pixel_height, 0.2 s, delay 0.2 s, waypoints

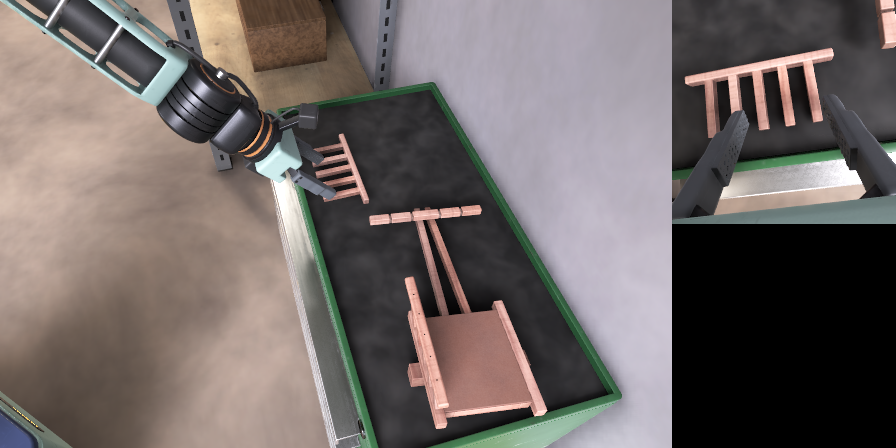R -22 559 500, 62 76 17, 26 0 -96, 64. Camera 584, 0 81 59, 100 1 0

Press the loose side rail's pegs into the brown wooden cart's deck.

R327168028493501526500
